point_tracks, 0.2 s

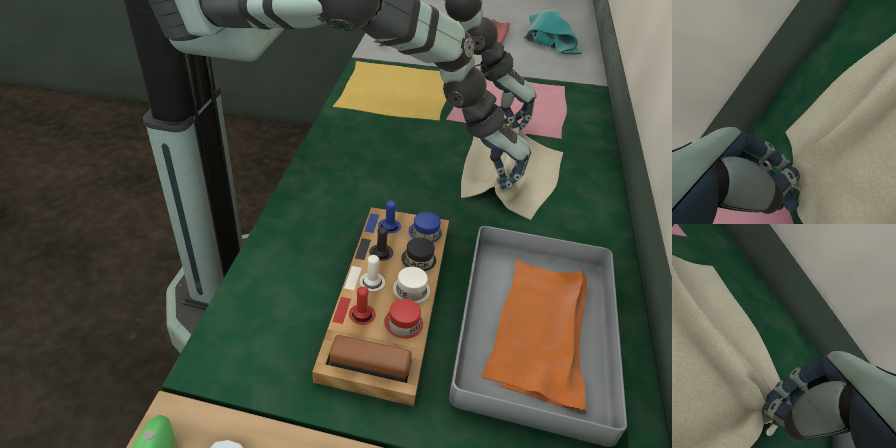R 312 -86 1054, 0 75 66, 96 18 -21, 0, tips 16 37 103, 18 48 106, 4 36 102, -11 39 102. L 370 -210 1195, 1 75 66, -96 -17 20, 0, tips 18 -46 98, 16 -53 105, 5 -27 98, -11 -39 102. Base. Camera 681, -1 -75 -66
0: (516.8, 119.7, 0.975)
1: (497.8, 175.4, 1.056)
2: (508.8, 177.2, 1.052)
3: (0.016, 0.037, 0.103)
4: (0.018, 0.048, 0.106)
5: (0.004, 0.036, 0.102)
6: (-0.011, 0.039, 0.102)
10: (523.6, 70.1, 1.115)
11: (506.7, 122.5, 1.197)
12: (516.5, 123.7, 1.193)
13: (0.018, -0.046, 0.098)
14: (0.016, -0.053, 0.105)
15: (0.005, -0.027, 0.098)
16: (-0.011, -0.039, 0.102)
base: (0.000, 0.000, 0.000)

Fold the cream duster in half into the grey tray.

0: (518.3, 116.7, 0.971)
1: (499.0, 172.9, 1.052)
2: (510.1, 174.7, 1.048)
3: (0.019, 0.071, 0.079)
4: (0.016, 0.023, 0.092)
5: (0.004, 0.032, 0.099)
10: (523.9, 67.3, 1.110)
11: (506.8, 120.1, 1.192)
12: (516.7, 121.3, 1.188)
13: (0.019, -0.067, 0.082)
14: (0.017, -0.029, 0.094)
15: (0.004, -0.027, 0.098)
